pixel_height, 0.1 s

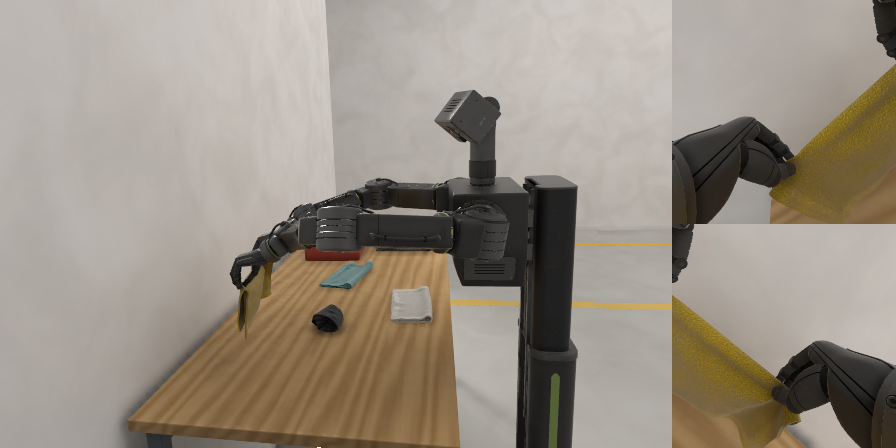R -253 435 1445, -34 94 4, -93 -34 12, 2, tips 14 34 103, 18 49 105, 4 49 105, -11 43 102, -23 45 91. L -278 436 1258, -33 94 5, 93 34 -12, 0, tips 13 -35 104, 17 -48 106, 3 -47 106, -10 -41 103, -23 -42 92. Base. Camera 676, -1 22 98, 100 6 0

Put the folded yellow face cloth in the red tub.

R261261241500500500498t500510496i500492498m500495498r500500500l500500500 L242282240500500500500t501487495i499510497m501504498r500500500l500500500 B501476500
